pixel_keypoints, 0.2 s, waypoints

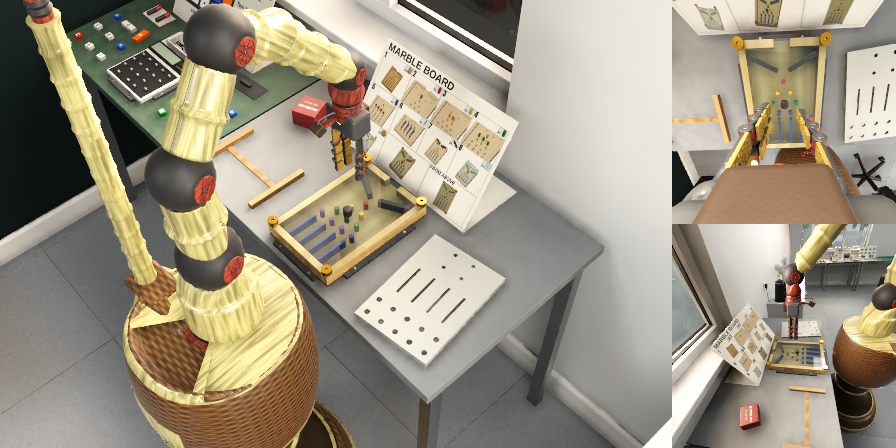R 35 -131 1804, 6 63 77, 65 56 -51, 41. Camera 1499, -5 -64 -77

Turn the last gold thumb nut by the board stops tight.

done
